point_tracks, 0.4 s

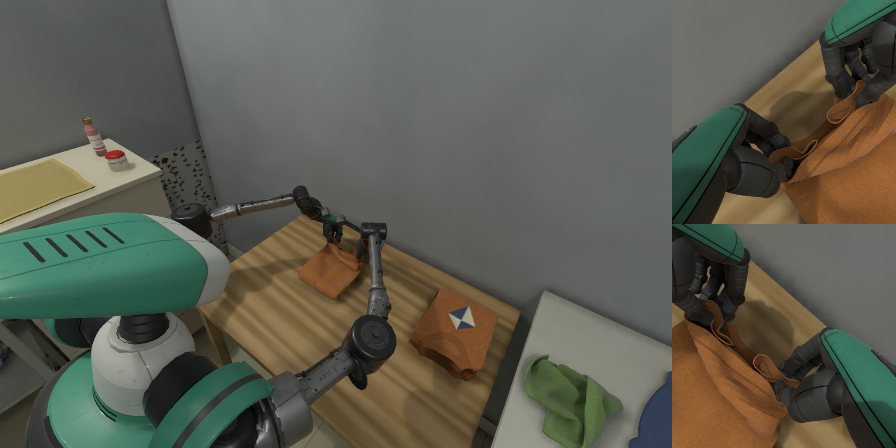R 79 117 1082, -26 78 57, 37 -47 80, 0, tips 16 48 120, 18 61 126, 3 58 125, -13 53 122, -28 56 109. L -13 68 1135, 1 90 43, -79 27 -55, 0, tips 15 -49 120, 21 -59 126, 3 -57 124, -13 -53 122, -27 -55 110. Base. Camera 812, 3 -78 -63
0: (369.5, 230.3, 1.013)
1: (357.2, 259.0, 1.074)
2: (359.0, 255.7, 1.090)
3: (0.016, 0.048, 0.120)
4: (0.018, 0.061, 0.126)
5: (0.003, 0.058, 0.125)
6: (-0.013, 0.053, 0.122)
7: (-0.028, 0.056, 0.109)
10: (330.7, 211.2, 1.084)
11: (329.0, 242.9, 1.129)
12: (333.5, 241.2, 1.140)
13: (0.015, -0.049, 0.120)
14: (0.021, -0.059, 0.126)
15: (0.003, -0.057, 0.124)
16: (-0.013, -0.053, 0.122)
17: (-0.027, -0.055, 0.110)
base: (0.000, 0.000, 0.000)

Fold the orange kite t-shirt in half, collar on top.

0: (370.6, 231.5, 1.015)
1: (358.1, 258.9, 1.080)
2: (360.0, 255.5, 1.095)
3: (0.017, 0.058, 0.116)
4: (0.020, 0.047, 0.121)
5: (0.004, 0.053, 0.123)
6: (-0.013, 0.054, 0.122)
7: (-0.028, 0.057, 0.109)
10: (330.2, 211.6, 1.088)
11: (329.9, 243.0, 1.135)
12: (334.3, 241.1, 1.146)
13: (0.017, -0.056, 0.118)
14: (0.021, -0.047, 0.122)
15: (0.005, -0.054, 0.124)
16: (-0.013, -0.054, 0.122)
17: (-0.027, -0.056, 0.110)
